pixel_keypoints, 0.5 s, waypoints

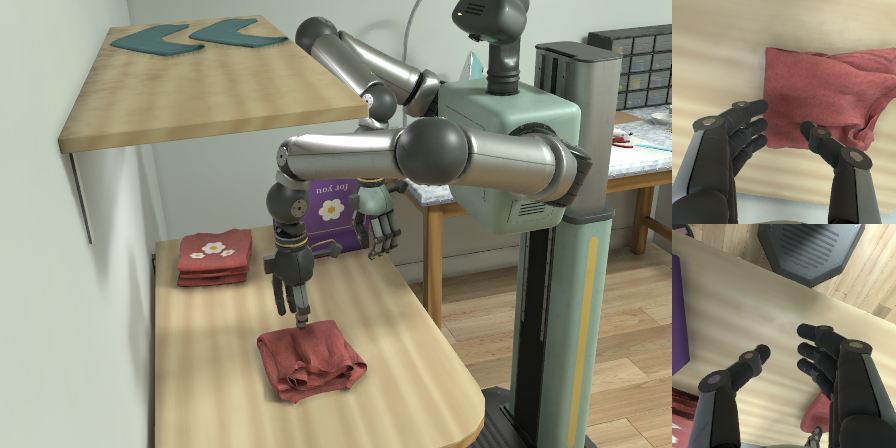R 80 47 1465, 5 91 42, 63 30 -72, 30, tips 0 -25 145, 23 23 147, 0 23 146, -23 22 147. L -74 168 1275, 4 89 46, 32 42 -85, 36, tips 0 27 145, 23 -26 147, 0 -26 147, -23 -26 146. Base. Camera 750, -5 -91 -41

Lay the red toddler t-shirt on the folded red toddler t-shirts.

R534454500527524502544537498t500500500i500500500m500500500r500500499 L454555528462646526455626522t500500500i500500500m500500500r500500500
